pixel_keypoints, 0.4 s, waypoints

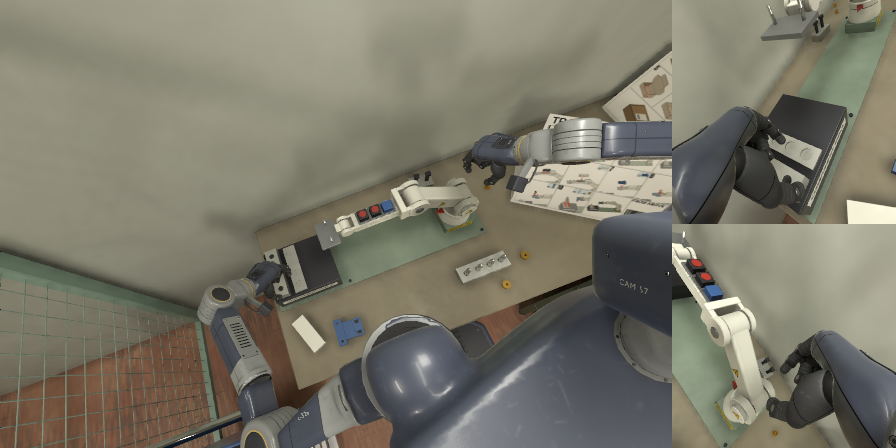R 335 -116 773, 12 39 91, -70 -62 36, 21, tips 15 22 124, 15 72 126, 7 43 74, -10 40 66, -22 39 60. L -149 173 936, 33 44 84, -33 88 -33, 36, tips 15 -12 125, 15 -82 126, 6 -43 74, -10 -41 66, -22 -39 59. Base. Camera 1065, -13 -39 -91

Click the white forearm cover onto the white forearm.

R655378501646431503634419499t500500500i500500500m500500499r500500500l500500500 L452637560461666552475646543t500500500i500500500m500500500r500500499l500500500 B500500500
